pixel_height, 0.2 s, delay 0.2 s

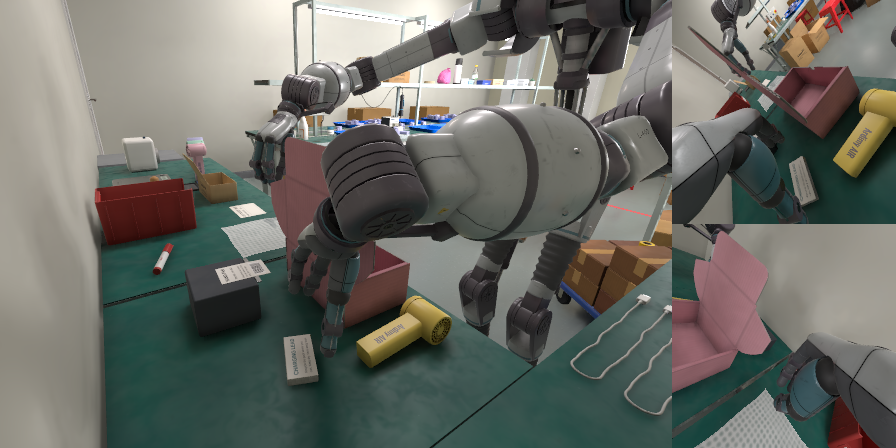R -157 216 842, -8 99 -12, -52 -14 -84, 13, tips 22 41 153, 30 75 155, 6 75 154. L -27 300 406, -20 98 -4, 31 3 -95, 116, tips 21 12 153, 30 -123 156, 6 -127 155. Camera 402, 0 38 93, 100 -1 0

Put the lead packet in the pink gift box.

R273176186500500500499t500500500i500500499m500501500 L307319075499500500499t500500500i500496499m500500500
